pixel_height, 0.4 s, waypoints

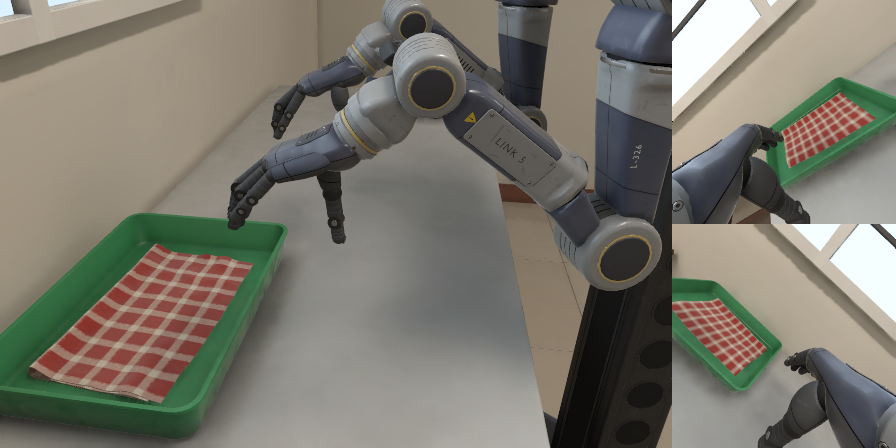R -38 319 917, -17 99 -1, -98 -17 -2, 96, tips 15 -12 123, 21 106 124, 4 106 125, -13 107 121, -28 104 102. L -55 318 605, -18 98 3, 97 18 -15, 96, tips 15 12 123, 21 -106 124, 4 -106 125, -13 -107 122, -28 -104 102. Base. Camera 531, 0 47 88, 100 0 0

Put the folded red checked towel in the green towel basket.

done
